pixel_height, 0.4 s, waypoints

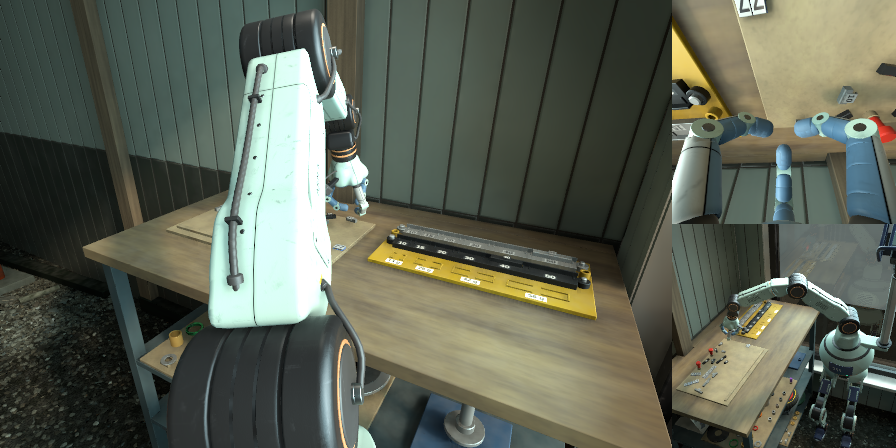R 47 347 894, 18 96 23, -44 -13 89, 27, tips 0 -22 133, 18 11 133, -19 11 133. Base. Camera 414, 0 40 92, 100 0 0

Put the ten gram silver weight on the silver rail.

R327209046507502497499t500501500i500500500m500500500 B500500500
